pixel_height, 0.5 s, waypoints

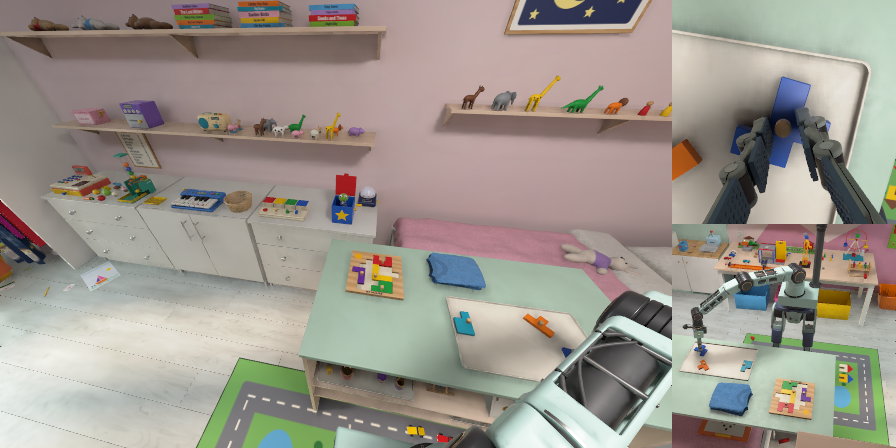R 799 769 290, 14 99 3, 25 -1 -97, 26. Base. Camera 811, 0 61 79, 100 0 0

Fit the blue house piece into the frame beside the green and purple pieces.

R591361043500500501485 B500501500
